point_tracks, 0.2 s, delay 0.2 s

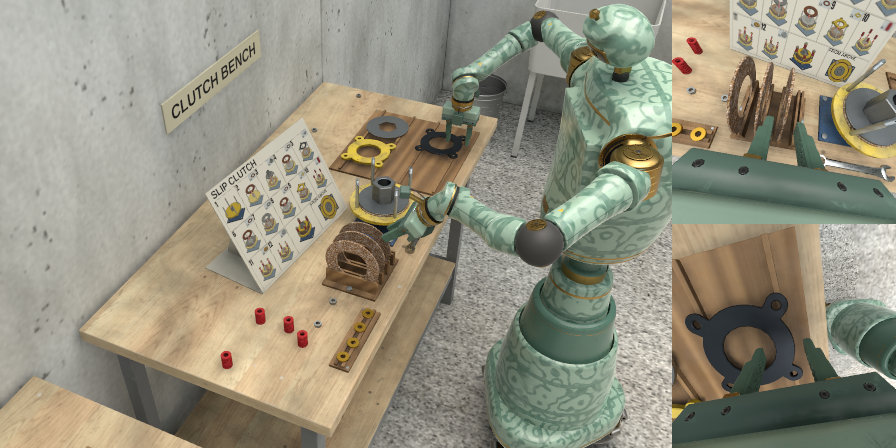R 396 -275 2288, 1 78 63, 92 25 -32, 53. L 135 22 1766, -64 36 67, 42 -57 70, 30. Base. Camera 1273, -1 -78 -63
0: (460.8, 105.8, 2.212)
1: (446.0, 136.0, 2.299)
2: (467.7, 140.8, 2.276)
10: (423.8, 213.9, 1.685)
11: (392.5, 225.9, 1.784)
12: (385.4, 237.5, 1.748)
base: (0.000, 0.000, 0.000)

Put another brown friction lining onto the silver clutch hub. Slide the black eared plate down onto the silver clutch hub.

0: (460.1, 111.4, 2.225)
1: (445.4, 141.2, 2.312)
2: (467.0, 146.0, 2.289)
10: (416.1, 217.6, 1.703)
11: (385.8, 229.5, 1.801)
12: (378.6, 241.1, 1.767)
